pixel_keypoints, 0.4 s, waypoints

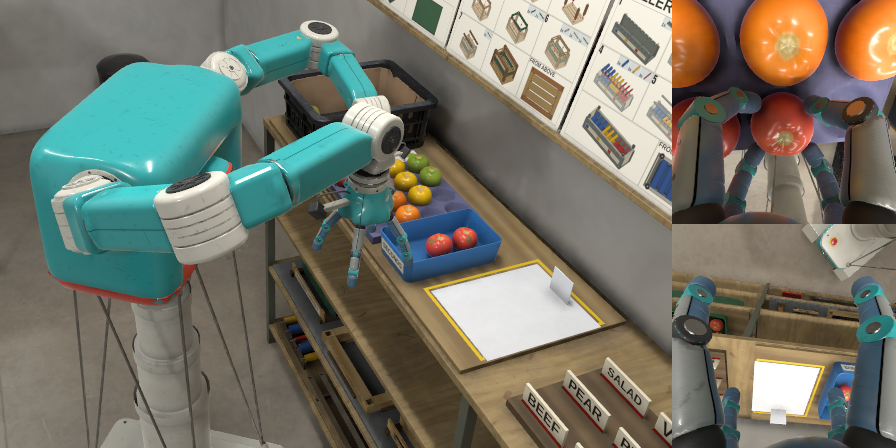R 42 44 1213, -4 82 57, 23 -55 80, 126, tips 0 -73 123, 72 0 123, 0 72 123, -72 0 123. L 76 -51 1755, 0 87 48, 93 18 -33, 50, tips 0 30 123, 33 0 123, 0 -33 123, -33 0 123. Base. Camera 1011, 4 -82 -57

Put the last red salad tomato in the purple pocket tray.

R530444500515583500534502500m500500500 L534322487558397492514397485t500516500i513500500m500486500r487500500
